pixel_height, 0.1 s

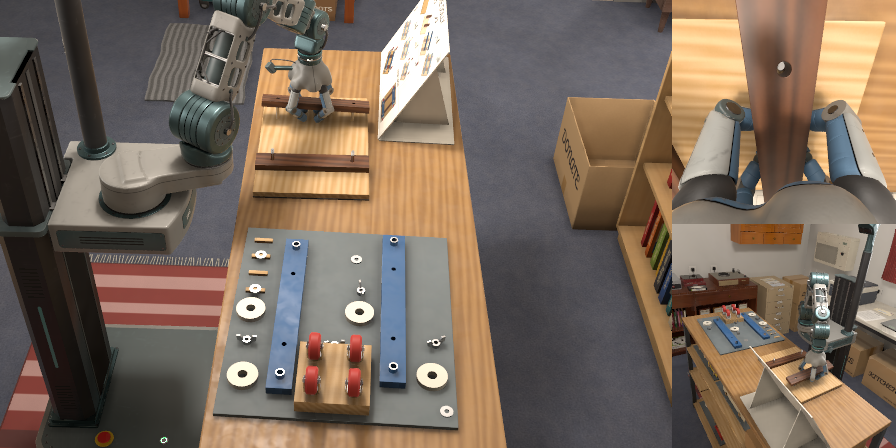R -36 1275 1847, 1 100 1, 71 -1 70, 27, tips 0 -24 151, 22 0 151, 0 22 151, -27 0 151. Base. Camera 1308, 2 67 75, 100 -2 0

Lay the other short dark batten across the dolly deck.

R309112036499499500499t500501500i500500499m500501500r499500500 B500500500
